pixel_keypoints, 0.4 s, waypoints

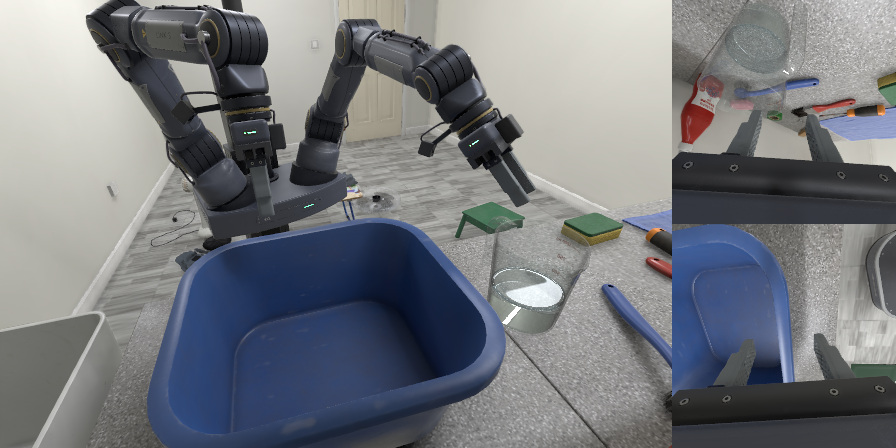R -108 -33 504, 12 94 32, -20 -29 94, 65. L 294 -51 513, 56 83 -2, 58 -38 72, 48. Camera 423, -7 -86 -51

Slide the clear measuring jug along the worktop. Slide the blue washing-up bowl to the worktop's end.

R414346500429476501429457500 L644363500691447499683467499
